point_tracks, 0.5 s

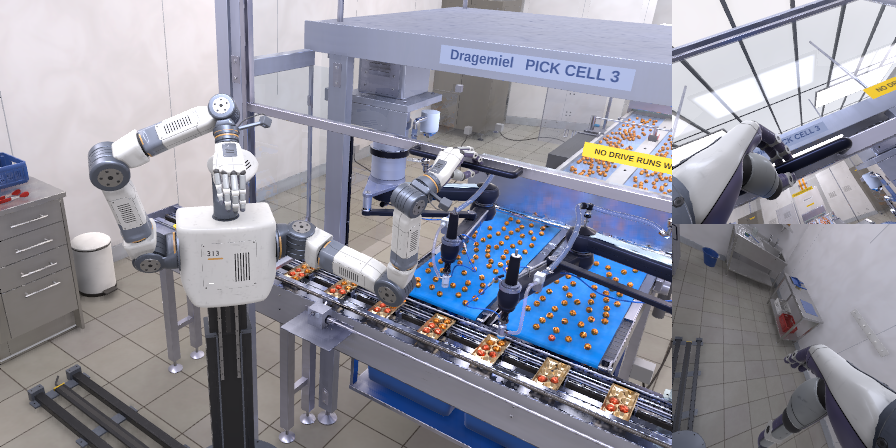R -246 -65 1466, -4 91 42, 25 42 -87, 96, tips 15 -12 123, 21 106 124, 4 106 125, -13 107 122, -28 104 102. L 369 -155 1545, 83 -1 56, -16 95 26, 7, tips 14 -31 125, 22 -55 123, 5 -52 122, -10 -43 56, -22 -42 51. Base. Camera 1242, 4 -91 -42
0: (234.7, 151.0, 1.415)
1: (234.0, 188.7, 1.516)
2: (239.0, 206.2, 1.415)
3: (0.015, -0.012, 0.123)
4: (0.021, 0.106, 0.124)
5: (0.004, 0.106, 0.125)
6: (-0.013, 0.107, 0.122)
7: (-0.028, 0.104, 0.102)
10: (442.3, 161.7, 1.478)
11: (474.4, 168.9, 1.548)
12: (476.6, 158.9, 1.541)
13: (0.014, -0.031, 0.125)
14: (0.022, -0.055, 0.123)
15: (0.005, -0.052, 0.122)
16: (-0.010, -0.043, 0.056)
17: (-0.022, -0.042, 0.051)
base: (0.000, 0.000, 0.000)

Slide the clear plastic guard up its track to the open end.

0: (234.5, 150.5, 1.417)
1: (233.8, 188.2, 1.518)
2: (238.8, 205.6, 1.417)
10: (445.0, 144.7, 1.460)
11: (477.8, 151.0, 1.529)
12: (479.5, 143.4, 1.524)
13: (0.019, -0.068, 0.109)
14: (0.021, -0.043, 0.119)
15: (0.005, -0.042, 0.117)
17: (-0.021, -0.042, 0.051)
